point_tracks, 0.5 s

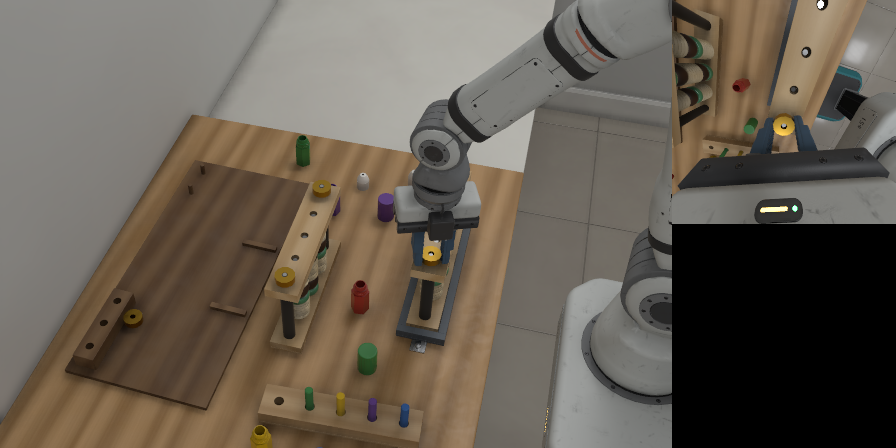R 137 44 1225, 1 69 72, 100 -8 6, 28. Base. Camera 1082, -1 -69 -72
0: (436.5, 193.6, 1.138)
1: (413.7, 254.9, 1.223)
2: (446.9, 252.3, 1.226)
base: (0.000, 0.000, 0.000)

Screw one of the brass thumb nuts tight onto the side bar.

0: (435.9, 193.2, 1.139)
1: (425.9, 248.9, 1.232)
2: (434.1, 257.7, 1.220)
